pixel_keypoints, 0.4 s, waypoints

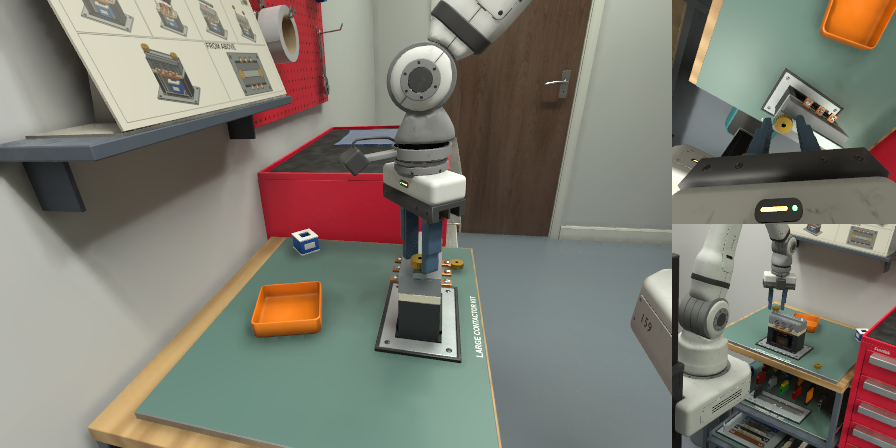R 113 43 484, 8 91 40, -38 -34 86, 34. Base. Camera 1199, -7 -91 -40

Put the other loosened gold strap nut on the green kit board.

R584416498587554517578537483
